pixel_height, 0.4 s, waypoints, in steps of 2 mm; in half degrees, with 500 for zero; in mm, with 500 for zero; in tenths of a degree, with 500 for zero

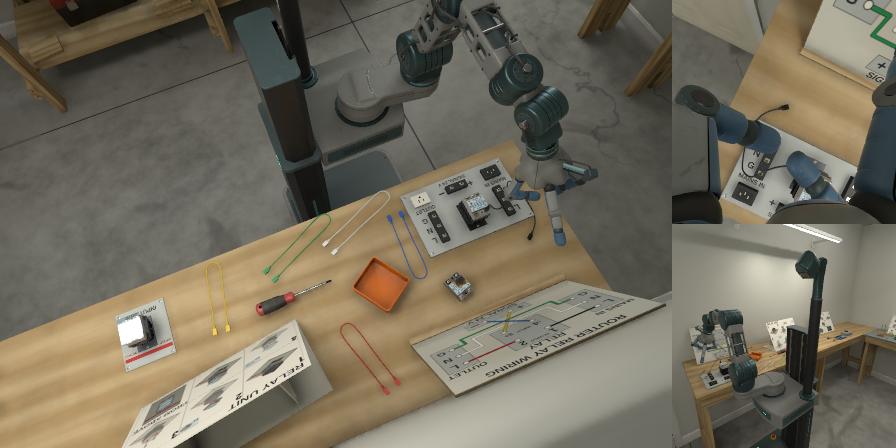R 402 957 435, 29 92 -27, -96 28 -9, 15, tips 0 -17 128, 124 0 138, 0 17 128, -124 0 138. Base. Camera 1996, -7 92 38, 100 7 0

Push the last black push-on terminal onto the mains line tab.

R545202519512531488500t500500500i501500500m500501500r500500500 B500500500
